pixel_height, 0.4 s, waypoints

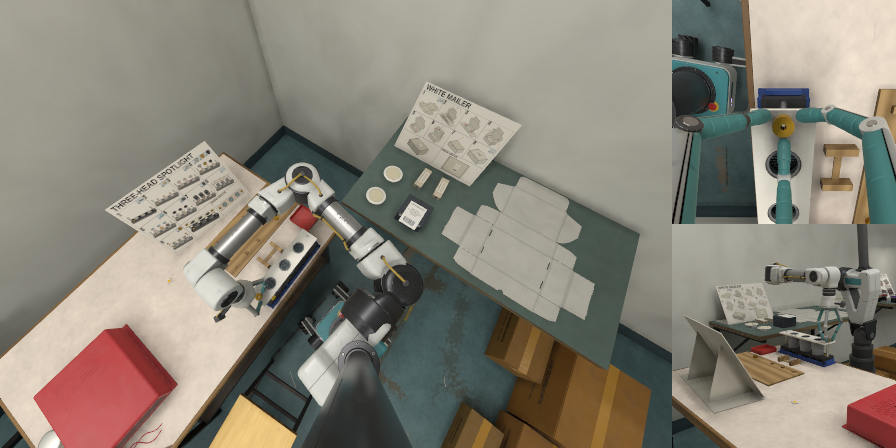R -284 861 46, 0 100 0, -42 0 91, 32, tips 0 -22 200, 19 11 199, -19 11 200. Base. Camera 987, 0 93 36, 100 0 0

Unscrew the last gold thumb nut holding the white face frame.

R257296126500626500499t500500500i500500500m501500500
